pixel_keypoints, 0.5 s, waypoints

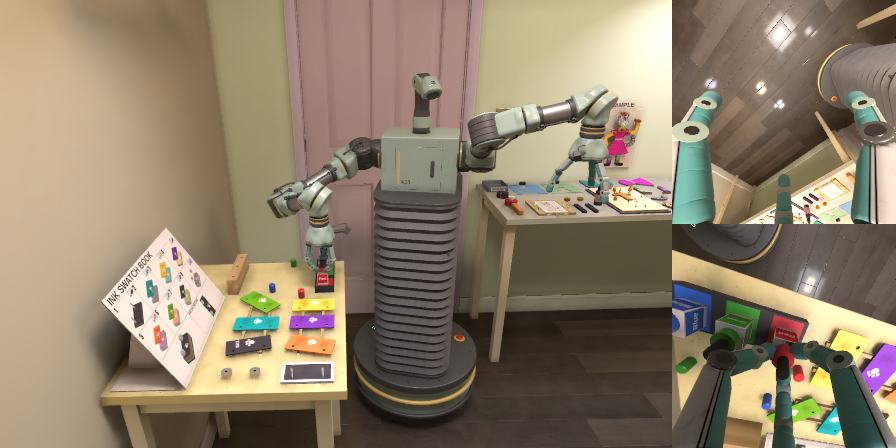R -44 137 1458, 4 92 39, -22 39 -89, 19, tips 0 -19 146, 15 8 146, -15 8 146. L 691 -97 1282, 4 92 40, -97 -7 25, 142, tips 0 82 147, 71 -41 147, -71 -41 147. Base. Camera 777, -4 -92 -39

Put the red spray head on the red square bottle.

R483509498483555500488565496t500496501i504503500m496503500 L750385500712445500775449500 B500500500
